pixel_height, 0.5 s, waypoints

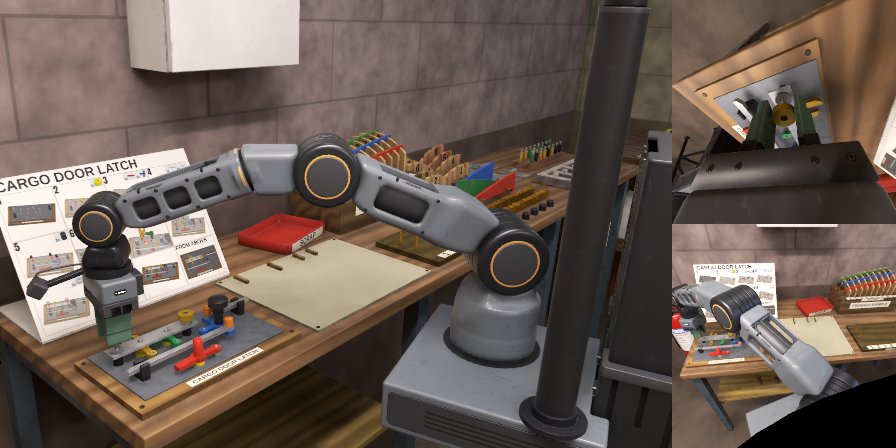R -336 491 865, 0 100 0, -62 0 79, 26. Base. Camera 562, 1 33 94, 100 -3 0

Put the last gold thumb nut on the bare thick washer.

R114333065500500500474 B500500500
